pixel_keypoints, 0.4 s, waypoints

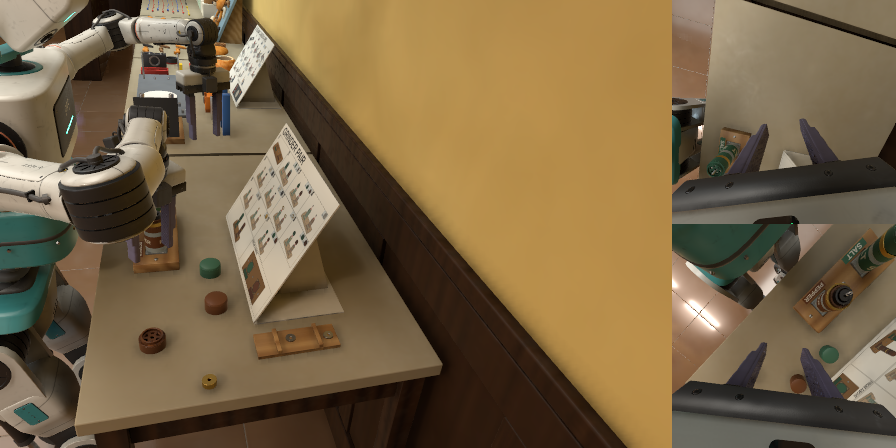R -361 45 965, -18 81 56, 60 -36 72, 63. L -355 -247 1336, -11 85 51, 76 -26 60, 58. Base. Camera 693, 11 -85 -51

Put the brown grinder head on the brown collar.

R319574410301670408332629422 L368297500382359500356366500 B500500500
